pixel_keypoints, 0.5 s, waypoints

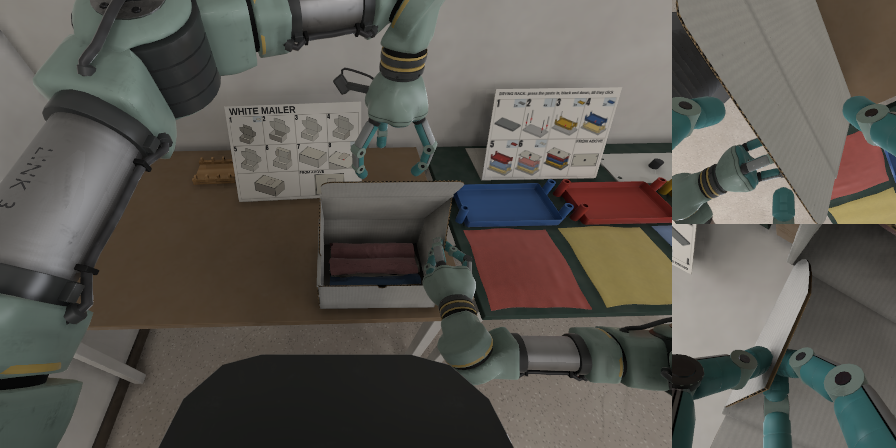R 220 47 641, 5 -65 76, -100 -5 1, 4, tips 0 -17 144, 4 -4 145, -6 -3 145. L 89 -114 517, 1 63 78, -7 -78 63, 90, tips 0 53 147, 45 -27 146, -45 -27 147. Base. Head 0 50. Camera 724, 0 -64 -77

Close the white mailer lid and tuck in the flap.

R612597504608531504590530504t500514493i473490480m527491480 L565320594551383576558441578t500501500i500500500m500500500
